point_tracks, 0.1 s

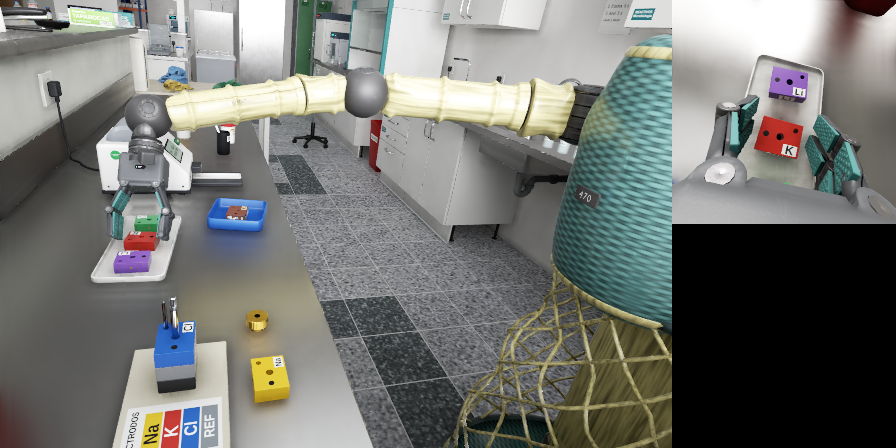R -370 14 777, 0 98 -18, -99 -3 -17, 72. Camera 413, 10 -90 -42
0: (143.7, 169.3, 0.799)
1: (164.4, 231.0, 0.785)
2: (112.3, 229.9, 0.769)

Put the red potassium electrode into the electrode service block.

0: (143.7, 170.5, 0.799)
1: (164.4, 232.3, 0.785)
2: (112.4, 231.1, 0.770)
